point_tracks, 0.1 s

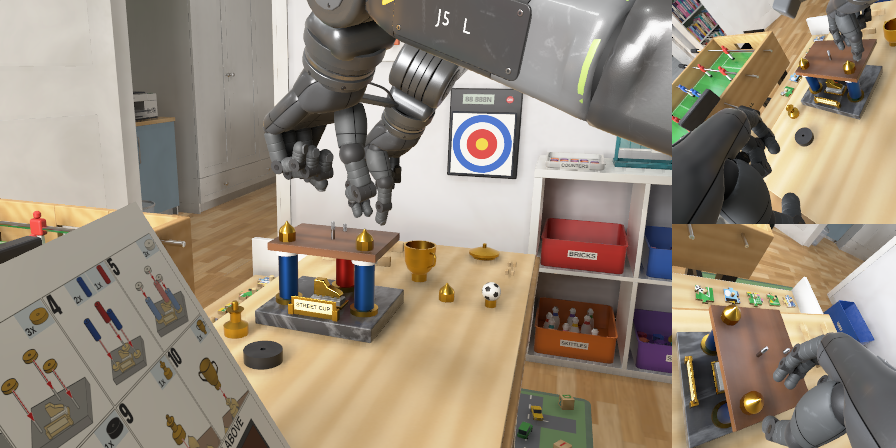R 51 -19 880, 0 97 24, -43 -22 87, 36, tips 15 21 125, 24 72 125, 7 72 125, -10 40 66, -22 39 60. L 1 -24 592, 12 94 32, 53 22 -82, 28, tips 16 -17 107, 16 -76 108, 6 -44 74, -10 -40 66, -21 -39 60. Base. Camera 1125, 0 -97 -25
0: (371.6, 125.8, 0.851)
1: (380.4, 214.0, 0.855)
2: (361.5, 206.2, 0.904)
3: (0.015, 0.021, 0.125)
4: (0.024, 0.072, 0.125)
5: (0.007, 0.072, 0.125)
6: (-0.010, 0.040, 0.066)
7: (-0.022, 0.039, 0.060)
10: (320.1, 71.7, 0.553)
11: (349.5, 202.9, 0.572)
12: (323.3, 193.9, 0.611)
13: (0.016, -0.017, 0.107)
14: (0.016, -0.076, 0.108)
15: (0.006, -0.044, 0.074)
16: (-0.010, -0.040, 0.066)
17: (-0.021, -0.039, 0.060)
base: (0.000, 0.000, 0.000)

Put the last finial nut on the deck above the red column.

0: (380.2, 124.6, 0.859)
1: (391.9, 211.6, 0.866)
2: (366.9, 204.7, 0.910)
4: (0.023, 0.073, 0.125)
5: (0.007, 0.073, 0.125)
7: (-0.021, 0.039, 0.060)
10: (320.3, 71.2, 0.553)
11: (349.6, 202.4, 0.572)
12: (323.5, 193.4, 0.611)
base: (0.000, 0.000, -0.001)
